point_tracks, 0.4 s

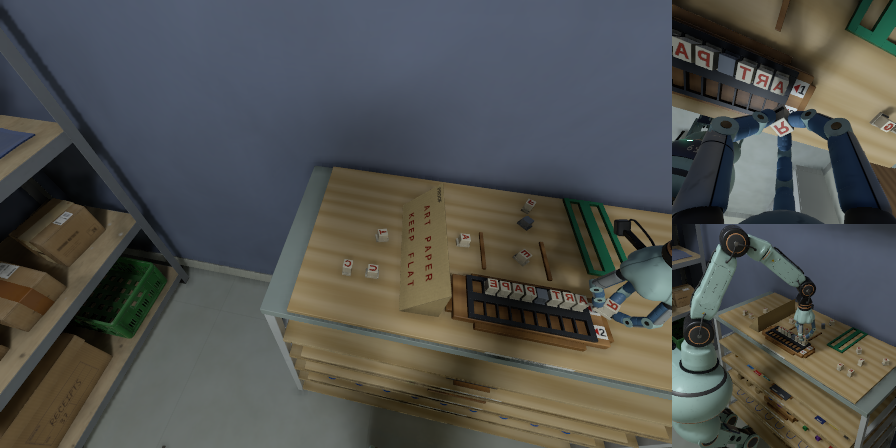R 496 145 556, 2 62 78, 94 27 -23, 19, tips 0 -19 147, 12 7 145, -16 10 147. Base. Camera 1489, 0 -62 -78
0: (667.0, 270.3, 0.462)
1: (599.8, 300.5, 0.560)
2: (624.4, 307.5, 0.551)
3: (0.000, -0.019, 0.147)
4: (0.012, 0.007, 0.145)
5: (-0.016, 0.010, 0.147)
base: (0.000, 0.000, 0.000)

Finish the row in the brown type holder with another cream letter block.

0: (611.7, 255.2, 0.476)
1: (562.6, 293.4, 0.567)
2: (571.1, 287.8, 0.574)
3: (0.000, -0.010, 0.143)
4: (0.007, 0.005, 0.142)
5: (-0.006, -0.001, 0.141)
